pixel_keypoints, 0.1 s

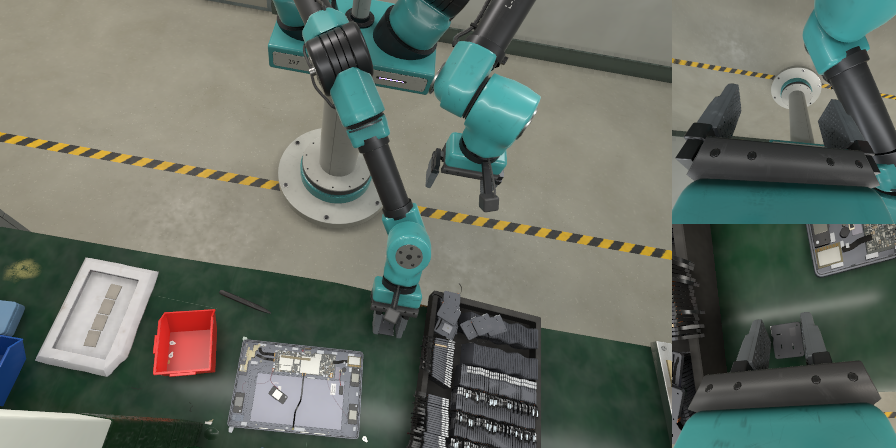R 110 217 859, -16 91 39, -98 -18 0, 38. L 229 -81 761, -8 45 89, -98 -18 0, 94. Camera 874, 8 -45 -89

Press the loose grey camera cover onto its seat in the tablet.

R563579501562654501538648501 L646375500
